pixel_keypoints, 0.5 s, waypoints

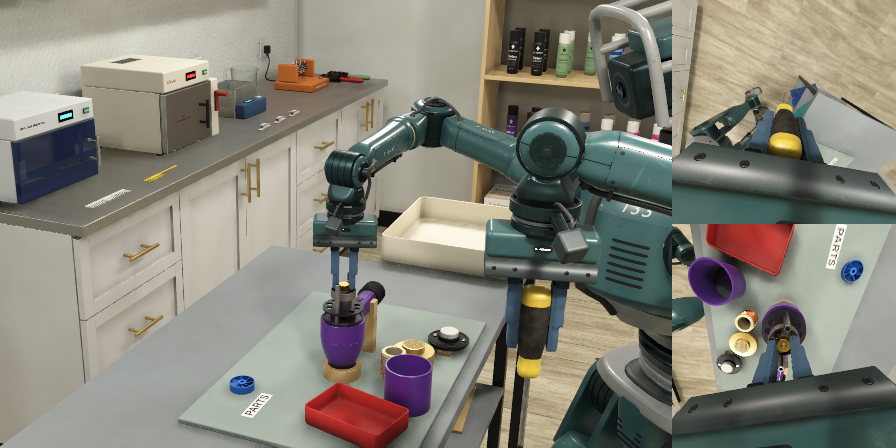R 14 102 1531, -2 94 34, -100 -2 1, 18. L 206 118 902, -2 95 33, -99 -7 15, 29. Base. Camera 1622, 2 -94 -33

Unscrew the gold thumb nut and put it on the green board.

R508489500509581506504586494 L704505500684664498703666502
